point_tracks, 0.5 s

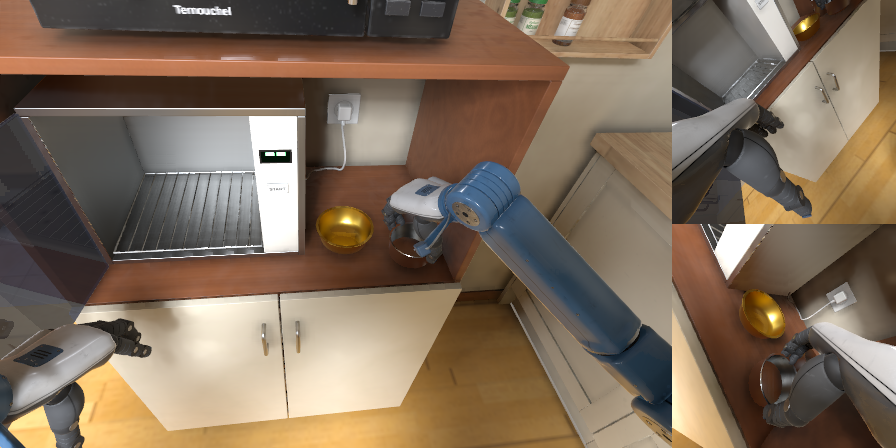R 172 33 816, 15 57 80, -56 -62 55, 94, tips 21 9 177, 34 125 178, 9 124 178, -14 59 83, -31 58 75. L -362 273 587, -7 69 72, -23 69 -69, 136, tips 21 16 175, 30 -149 177, 6 -149 178, -18 -150 173, -40 -147 146. Camera 1445, 6 -70 -71
0: (413.4, 204.5, 0.720)
1: (430.3, 254.9, 0.785)
2: (395.8, 221.8, 0.847)
3: (0.021, 0.009, 0.177)
4: (0.034, 0.125, 0.178)
5: (0.009, 0.124, 0.178)
6: (-0.014, 0.059, 0.083)
7: (-0.031, 0.058, 0.075)
10: (74.9, 362.5, 0.501)
11: (72.9, 448.8, 0.533)
12: (137.3, 349.0, 0.640)
13: (0.021, 0.016, 0.175)
14: (0.030, -0.149, 0.177)
15: (0.006, -0.149, 0.178)
16: (-0.018, -0.150, 0.173)
17: (-0.040, -0.147, 0.146)

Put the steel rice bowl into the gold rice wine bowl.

0: (396.2, 174.6, 0.671)
1: (412.5, 229.9, 0.738)
2: (384.2, 199.6, 0.795)
3: (0.022, 0.022, 0.177)
4: (0.033, 0.116, 0.178)
5: (0.009, 0.118, 0.178)
6: (-0.015, 0.061, 0.079)
7: (-0.031, 0.059, 0.072)
10: (74.9, 362.5, 0.501)
11: (72.9, 448.8, 0.533)
12: (137.2, 349.0, 0.641)
13: (0.021, 0.015, 0.175)
14: (0.030, -0.148, 0.177)
